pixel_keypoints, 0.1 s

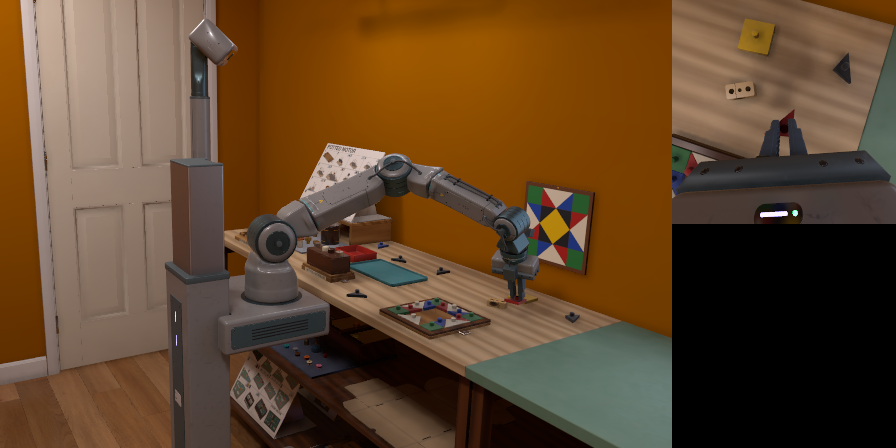R 483 186 1718, 20 84 51, 82 14 -56, 12. Base. Camera 604, 2 -98 -21

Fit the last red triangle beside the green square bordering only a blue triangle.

R669544493665598493673599498 B500500500
